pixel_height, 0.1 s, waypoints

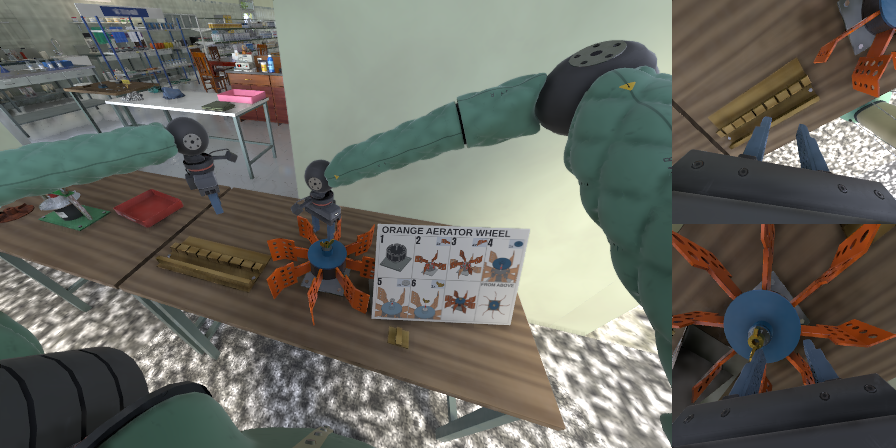R -40 517 539, 0 100 0, -75 0 66, 53. L -360 414 547, 0 100 -1, 48 -1 -88, 36. Base. Camera 697, 0 67 75, 100 0 0

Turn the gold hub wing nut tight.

R324235181500486500501 L217205283501499500500 B500500500
